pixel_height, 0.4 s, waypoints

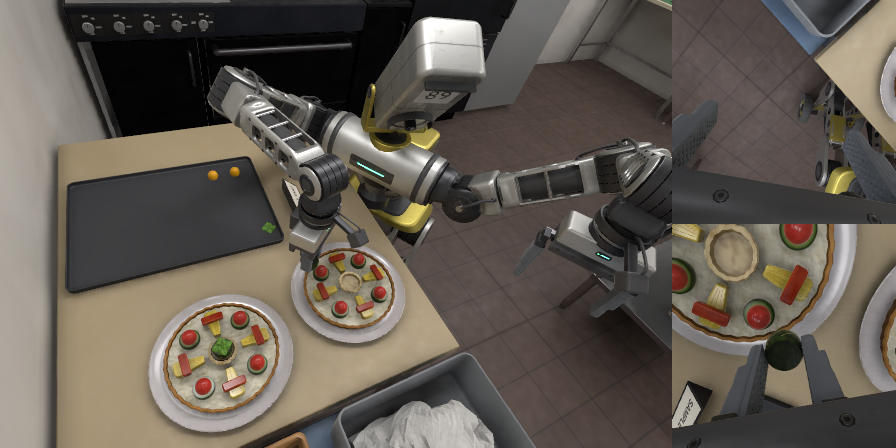R 33 581 425, 0 100 0, -41 0 -91, 31. L 412 441 307, 0 100 0, -84 0 54, 110. Base. Camera 675, 10 74 66, 99 -14 0

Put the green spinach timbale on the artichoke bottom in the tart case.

R348267083500494499499 L558286235 B500500500
